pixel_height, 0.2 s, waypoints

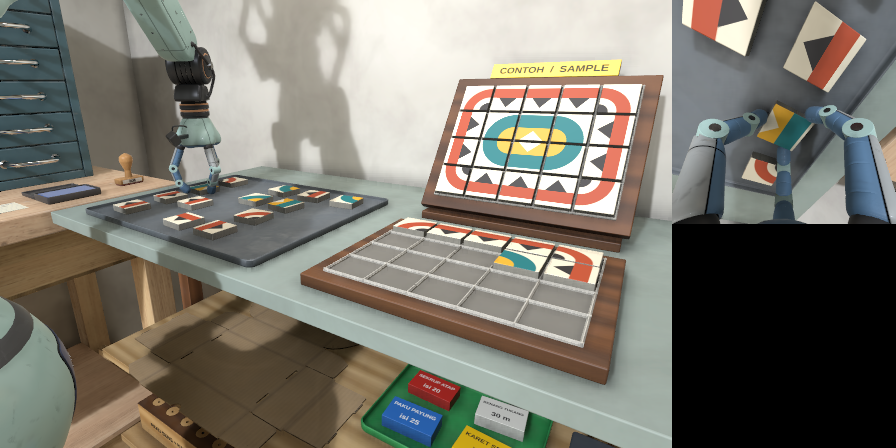R -301 210 922, 0 100 1, -73 0 68, 52, tips 0 -30 147, 31 18 147, -31 17 147. Base. Camera 229, 0 31 95, 100 1 0

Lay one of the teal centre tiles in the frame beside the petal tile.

R203185018500501500482t500519490i470484485m530484485 B500500500
